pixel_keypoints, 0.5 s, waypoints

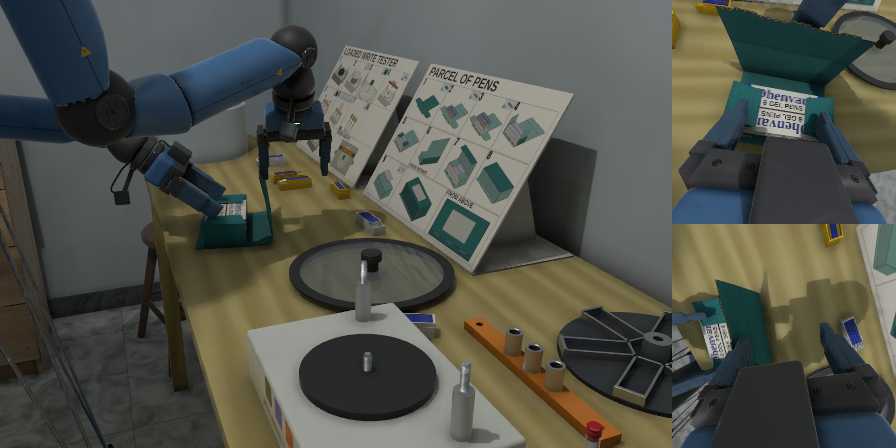R -73 -99 1096, -3 75 66, 99 -7 13, 94. L -216 -43 1100, 78 55 31, 12 35 -93, 94. Base. Camera 413, -1 -93 -36

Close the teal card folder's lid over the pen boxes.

R468403532435487530500481530 L321408502377483502381452502 B500500500
